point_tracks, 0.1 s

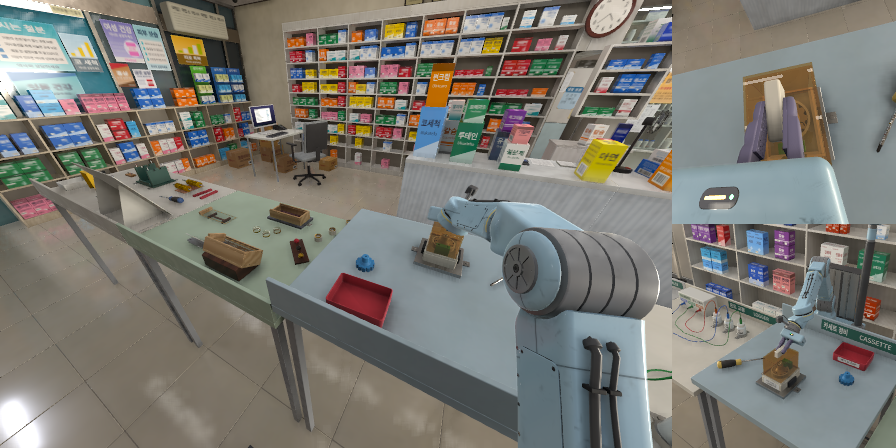R 391 -14 744, 41 4 91, 88 25 -40, 17. Base. Camera 551, 0 -85 -53
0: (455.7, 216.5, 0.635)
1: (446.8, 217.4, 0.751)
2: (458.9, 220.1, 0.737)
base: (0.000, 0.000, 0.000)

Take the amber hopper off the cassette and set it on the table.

0: (459.0, 207.2, 0.618)
1: (452.1, 210.3, 0.731)
2: (458.9, 211.7, 0.723)
